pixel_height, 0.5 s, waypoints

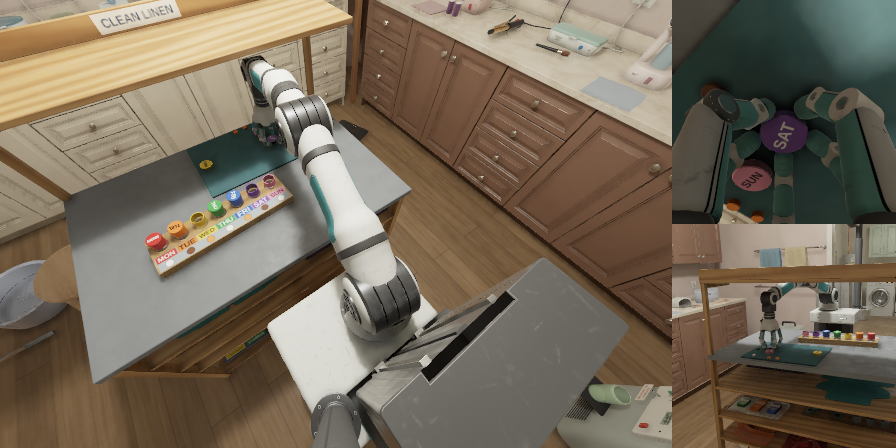R -244 652 790, -1 100 2, -85 0 -53, 40, tips 0 -26 147, 27 -9 146, 16 23 147, -18 24 146, -29 -9 146. Base. Camera 676, 0 85 52, 100 0 0

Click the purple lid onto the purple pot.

R271138035501498500495t500503498i493503498m498496498r503496499l506502499 B500500500
